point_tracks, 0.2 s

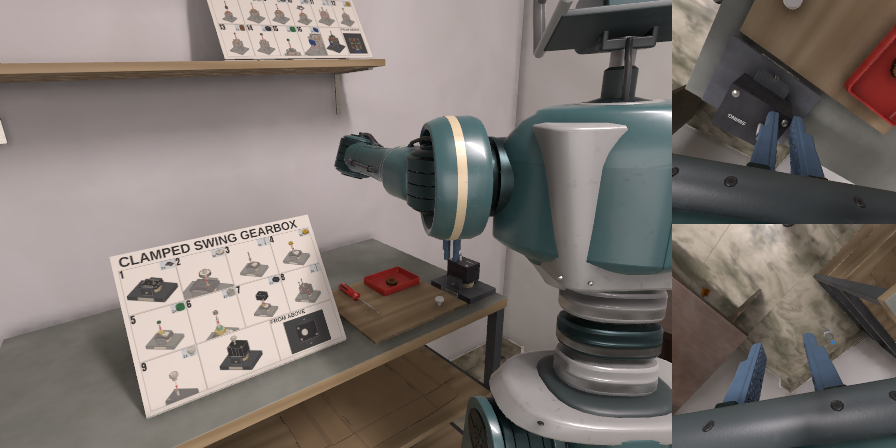R 637 23 964, 6 95 30, -100 4 5, 40. L 314 87 1100, 6 95 31, -80 -14 59, 13. Base. Camera 530, -6 -95 -30
0: (609.2, 183.2, 0.928)
1: (614.8, 232.1, 0.962)
2: (589.1, 233.2, 0.965)
10: (451.7, 212.6, 1.063)
11: (444.7, 253.7, 1.109)
12: (456.4, 255.9, 1.090)
base: (0.000, 0.000, 0.000)

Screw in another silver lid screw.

10: (451.7, 212.6, 1.063)
11: (444.1, 254.8, 1.102)
12: (456.6, 254.8, 1.097)
